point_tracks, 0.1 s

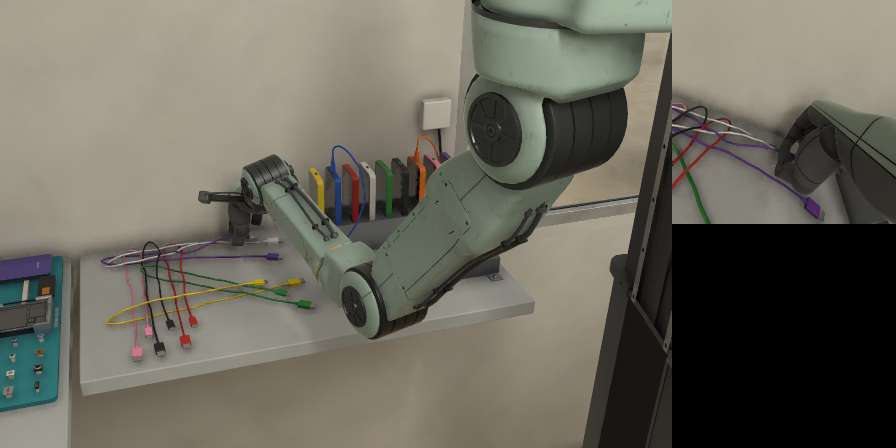R -197 27 1514, -21 78 59, -12 -62 78, 0, tips 22 49 130, 25 62 131, 8 54 75, -13 52 68. Camera 1612, -1 -88 -47
0: (243.1, 187.5, 1.443)
1: (234.3, 240.2, 1.506)
2: (234.2, 233.7, 1.522)
3: (0.022, 0.049, 0.130)
4: (0.025, 0.062, 0.131)
5: (0.008, 0.054, 0.075)
6: (-0.013, 0.052, 0.068)

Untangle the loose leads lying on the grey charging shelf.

0: (249.0, 191.3, 1.443)
1: (233.2, 237.2, 1.517)
2: (232.3, 229.5, 1.529)
3: (0.028, 0.078, 0.107)
4: (0.032, 0.035, 0.108)
5: (0.008, 0.054, 0.076)
